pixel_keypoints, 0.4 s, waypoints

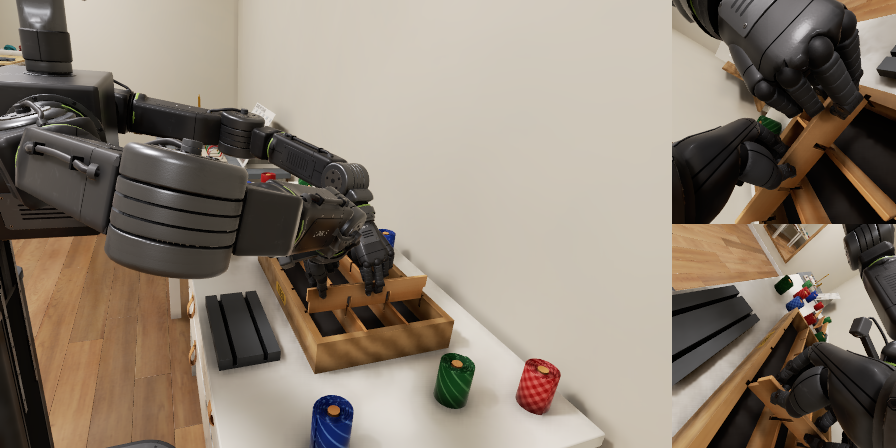R -27 115 768, 13 89 45, -36 -38 85, 0, tips 13 31 104, 20 43 105, 6 43 105, -8 35 47, -18 35 43. L 62 115 804, 14 89 43, -34 -37 87, 0, tips 13 -34 104, 20 -46 105, 5 -46 105, -9 -36 47, -18 -35 42. Base. Camera 488, 9 -93 -36

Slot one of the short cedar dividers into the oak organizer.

R471521506484612510480603510t507539474i493480488m497479486r500501500l500500500 L525520505529598509532608510t506463475i495524486m499520487r500500500l500500500 B500500500
